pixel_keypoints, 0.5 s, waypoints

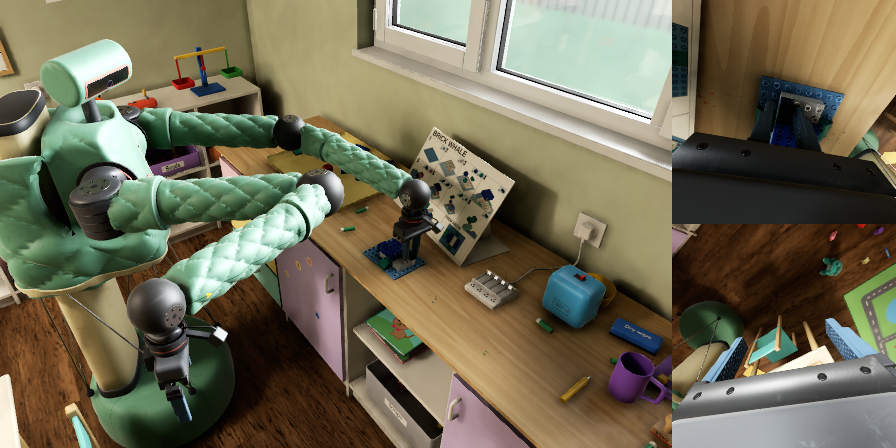R -277 299 894, 3 81 58, 24 56 -79, 110. L 228 87 1495, 3 81 58, -83 35 -44, 27. Camera 1712, -3 -81 -58

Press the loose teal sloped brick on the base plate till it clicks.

R334676500 L576483493568536493580528493
